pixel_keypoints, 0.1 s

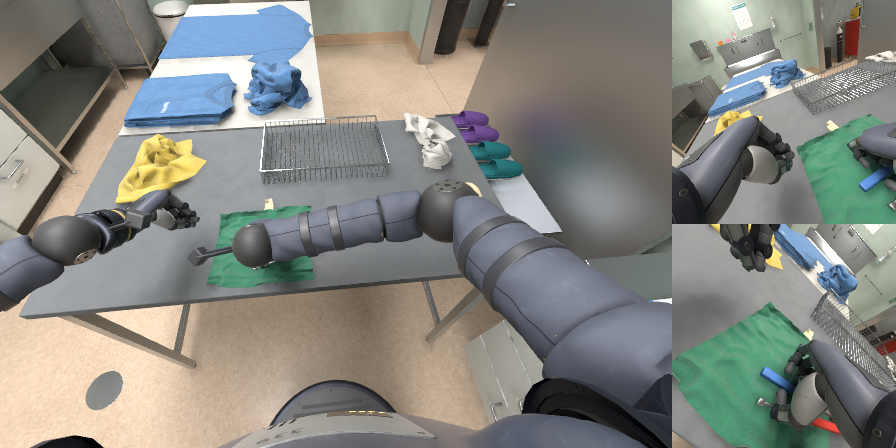R -173 69 683, 0 58 81, -24 -79 56, 15, tips 17 26 107, 17 68 108, 6 44 74, -10 40 66, -21 39 60. L -318 -6 620, 35 35 87, 10 91 -40, 0, tips 15 -43 123, 22 -52 126, 4 -49 125, -13 -51 122, -27 -53 109. Base. Head -6 54. Camera 1438, 0 -58 -81

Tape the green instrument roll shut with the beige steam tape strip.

R416498501429548504427534498t500505500i500494500m500500500r500500500l500500500 L303459500t501498500i499503499m500500500r500500500l500500500 B500500500 E499500
